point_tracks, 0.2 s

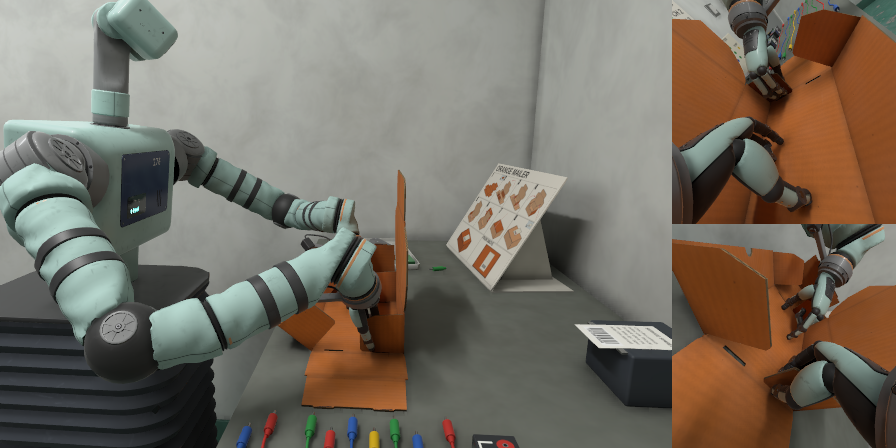R 58 199 754, 18 96 19, 25 -23 94, 0, tips 12 35 103, 17 45 104, 4 47 104. L 45 174 899, 0 98 21, -50 -18 84, 45, tips 10 -1 104, 12 -81 104, 5 -36 62. Base. Camera 368, 0 -98 -20
0: (357.4, 274.4, 0.731)
1: (368.6, 345.0, 0.744)
2: (370.7, 339.2, 0.763)
3: (0.012, 0.035, 0.103)
4: (0.017, 0.045, 0.104)
5: (0.004, 0.047, 0.104)
10: (358.0, 252.5, 0.873)
11: (348.9, 305.0, 0.926)
12: (366.7, 316.3, 0.871)
13: (0.010, -0.001, 0.104)
14: (0.012, -0.081, 0.104)
15: (0.005, -0.036, 0.062)
base: (0.000, 0.000, 0.000)

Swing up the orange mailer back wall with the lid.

0: (358.6, 281.0, 0.733)
1: (369.3, 351.5, 0.746)
2: (371.4, 345.4, 0.766)
3: (0.017, 0.048, 0.098)
4: (0.017, 0.036, 0.100)
5: (0.004, 0.042, 0.102)
10: (358.2, 257.6, 0.878)
11: (351.2, 311.1, 0.924)
12: (364.9, 319.8, 0.882)
13: (0.012, -0.005, 0.105)
14: (0.013, -0.075, 0.105)
15: (0.005, -0.037, 0.062)
